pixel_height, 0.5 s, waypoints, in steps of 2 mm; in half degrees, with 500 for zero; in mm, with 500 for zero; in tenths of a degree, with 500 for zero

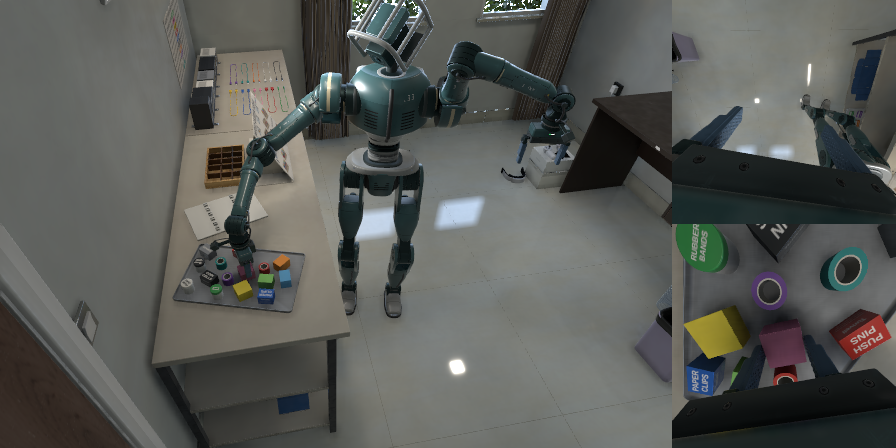R -323 1141 998, 1 100 -1, -44 1 90, 55. L 650 768 1132, 0 100 0, -100 0 6, 110. Base. Camera 1984, 0 68 73, 100 0 0

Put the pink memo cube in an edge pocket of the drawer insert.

R244264430500500500485 L537159608 B500500500
